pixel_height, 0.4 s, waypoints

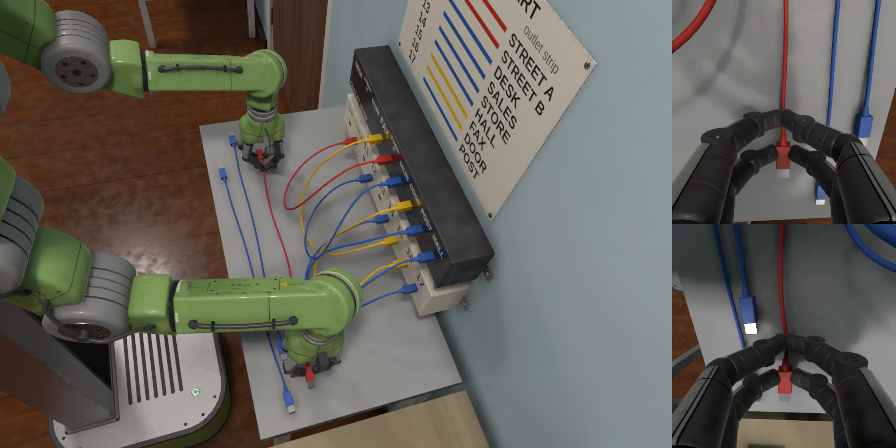R 33 888 276, -8 100 -3, 97 8 24, 0, tips 18 -3 147, 18 7 146, -18 12 146, -18 -11 146. L -84 890 731, -4 100 -1, -97 -4 -25, 0, tips 19 2 146, 18 -7 146, -18 -12 145, -18 11 146. Base. Camera 925, 8 84 54, 100 -10 0

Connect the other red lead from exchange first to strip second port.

R271286113504450501501t500532477i500458467m500457469r500542469 L264133085499540500500t500469478i500543466m500542470r500457469 B500500500
